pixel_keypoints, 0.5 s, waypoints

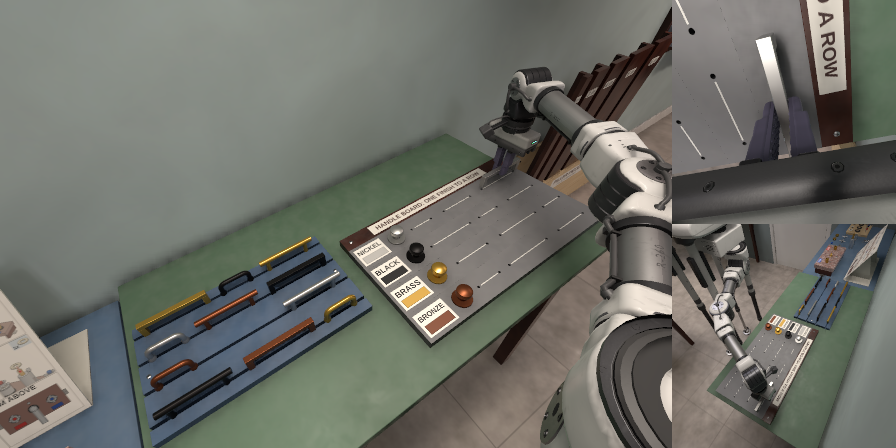R 441 -149 868, 7 70 71, -53 -58 62, 11. Base. Camera 613, -8 -70 -71

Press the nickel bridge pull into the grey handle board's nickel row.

R675362511664424514658419506 B500500500
